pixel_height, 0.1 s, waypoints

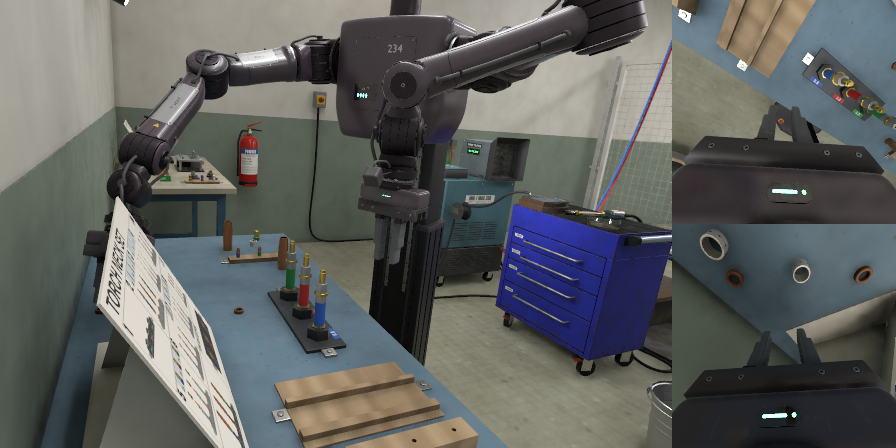R -386 371 760, 0 90 -43, 100 0 -1, 36. L 108 241 741, -1 100 0, -80 0 60, 20. Base. Camera 434, 2 25 97, 100 -8 0

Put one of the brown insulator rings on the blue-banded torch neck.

R119292063499515500500 L386253193501499499500 B500500501
